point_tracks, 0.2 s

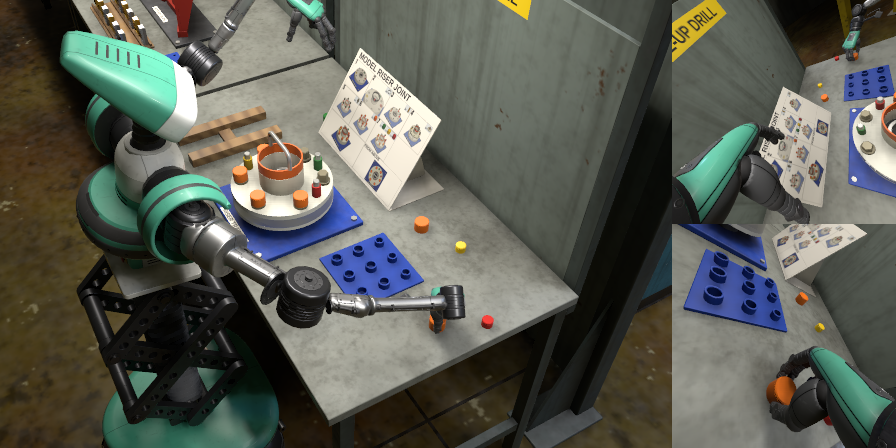R 243 234 1731, 1 72 69, 9 -69 72, 32, tips 15 24 124, 24 70 125, 6 71 125, -10 40 60, -21 40 54. L -72 -495 1953, 0 71 70, -94 -25 25, 96, tips 15 12 123, 23 -106 124, 7 -106 125, -10 -40 66, -22 -39 60. Base. Camera 2220, -1 -72 -70
0: (440.5, 287.3, 1.648)
1: (436.1, 328.8, 1.712)
2: (435.8, 312.0, 1.749)
3: (0.015, 0.024, 0.124)
4: (0.024, 0.070, 0.125)
5: (0.006, 0.071, 0.125)
6: (-0.010, 0.040, 0.060)
7: (-0.021, 0.040, 0.054)
10: (307.4, -0.3, 1.869)
11: (288.9, 36.9, 1.968)
12: (328.5, 44.8, 1.939)
13: (0.015, 0.012, 0.123)
14: (0.023, -0.106, 0.124)
15: (0.007, -0.106, 0.125)
16: (-0.010, -0.040, 0.066)
17: (-0.022, -0.039, 0.060)
base: (0.000, 0.000, 0.000)

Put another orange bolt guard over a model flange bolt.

0: (438.2, 280.1, 1.644)
1: (433.9, 319.6, 1.714)
2: (433.6, 307.6, 1.740)
3: (0.016, 0.043, 0.119)
4: (0.023, 0.060, 0.123)
5: (0.006, 0.061, 0.122)
6: (-0.010, 0.041, 0.057)
7: (-0.021, 0.040, 0.053)
13: (0.016, 0.012, 0.123)
15: (0.007, -0.107, 0.125)
17: (-0.021, -0.039, 0.060)
